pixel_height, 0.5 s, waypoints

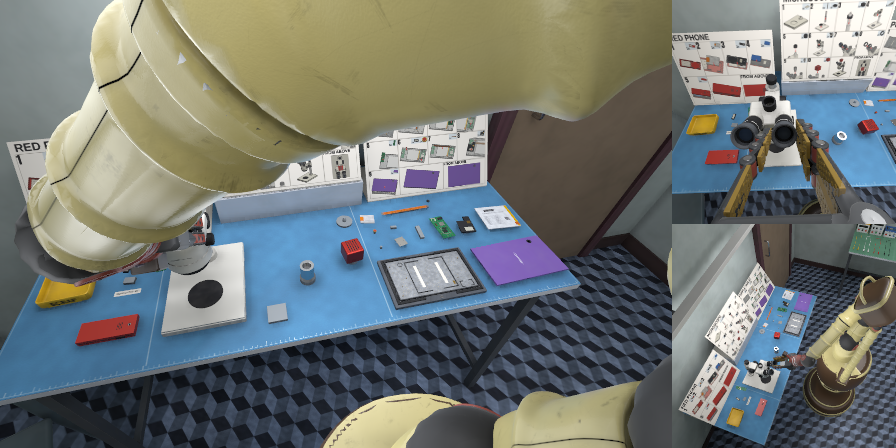R -252 399 392, -15 70 70, 98 -1 22, 38. Base. Camera 695, 1 69 72, 100 -1 0

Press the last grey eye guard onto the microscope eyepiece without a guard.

R178233299500500500490 B500500500
